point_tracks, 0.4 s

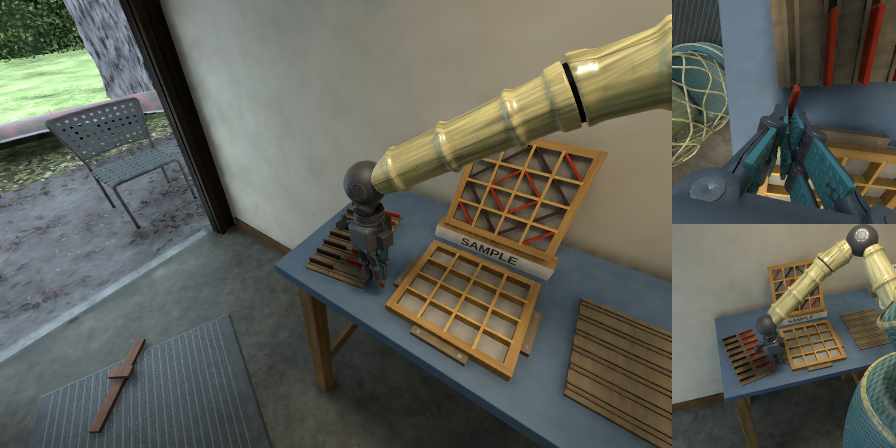R 93 113 696, 15 83 53, 74 -45 50, 5. Base. Camera 608, -4 -77 -64
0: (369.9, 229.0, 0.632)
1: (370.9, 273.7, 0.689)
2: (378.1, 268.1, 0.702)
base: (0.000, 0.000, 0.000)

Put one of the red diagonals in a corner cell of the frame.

0: (392.0, 237.0, 0.610)
1: (388.6, 281.8, 0.670)
2: (395.9, 278.6, 0.676)
